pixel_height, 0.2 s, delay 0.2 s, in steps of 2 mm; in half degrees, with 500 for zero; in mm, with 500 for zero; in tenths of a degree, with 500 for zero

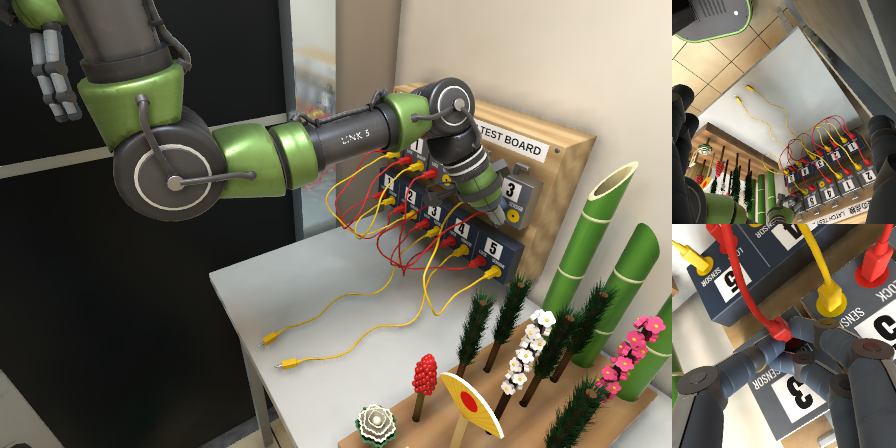R 275 344 565, 55 67 50, -22 -46 86, 0, tips 0 -8 143, 12 12 146, -12 -6 140. L -344 147 573, 21 97 9, 21 -14 97, 126, tips 0 75 145, 12 -74 147, -12 -74 147. Base. Camera 1370, 0 56 83, 100 0 0

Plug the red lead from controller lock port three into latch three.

R494204513500500500503t500494500i500505500m500506501 L101086612 B500500500
